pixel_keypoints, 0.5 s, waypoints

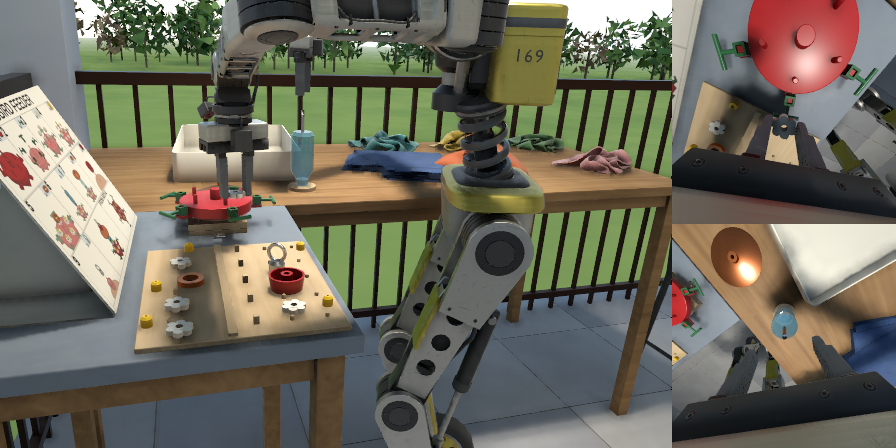R -79 -323 1296, -3 95 32, 10 -32 94, 76. L -180 -61 973, -3 95 32, 85 -14 50, 32. Base. Camera 1163, 3 -95 -32

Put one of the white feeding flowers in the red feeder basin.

R467218499463300499469295499 L360311576372403576355407571 B500500500
